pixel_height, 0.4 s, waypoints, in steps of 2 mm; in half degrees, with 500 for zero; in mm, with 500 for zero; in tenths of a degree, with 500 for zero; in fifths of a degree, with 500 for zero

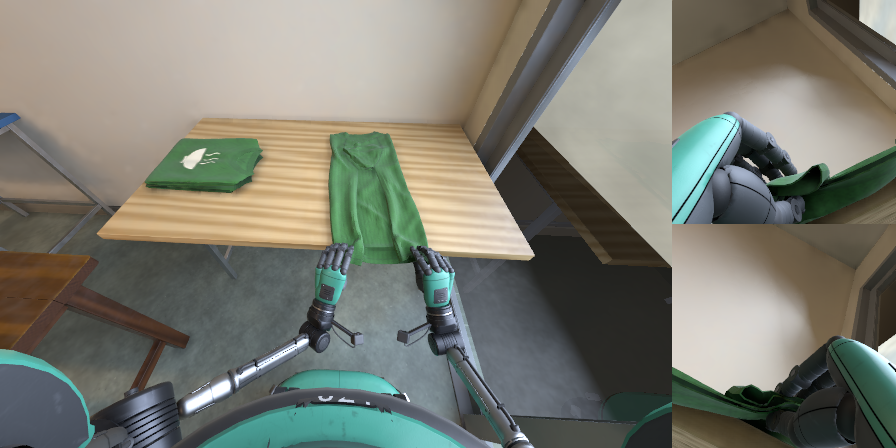R 207 509 315, -19 8 98, -2 -100 8, 0, tips 15 38 126, 21 54 126, 1 51 127, -12 47 122, -27 48 109. L 30 512 317, 35 8 93, -4 100 -7, 15, tips 15 -31 124, 21 -61 125, 4 -61 125, -13 -60 122, -27 -63 109. Base. Head 3 46. Camera 1326, 0 78 63, 100 0 0

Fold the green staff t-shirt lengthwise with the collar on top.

R414252409t503534484i499482492m503489494r500500500l500501500 L347252407500500500486t500494500i501508500m500508500r500510500l500510500
